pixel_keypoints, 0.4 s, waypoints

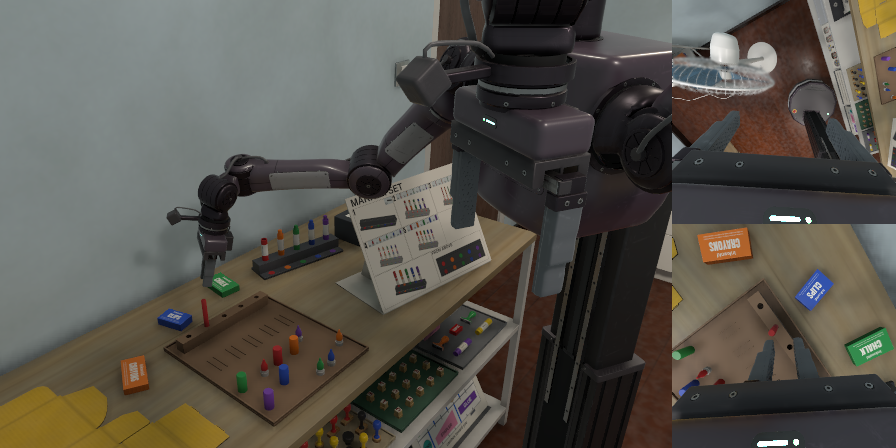R -295 122 1329, -20 91 37, -33 -42 84, 24. L 137 16 485, 1 90 44, -34 -41 84, 110. Base. Camera 1647, -1 -90 -44

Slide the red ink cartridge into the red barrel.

R372522492368601490363587489 L682314500 B500500500
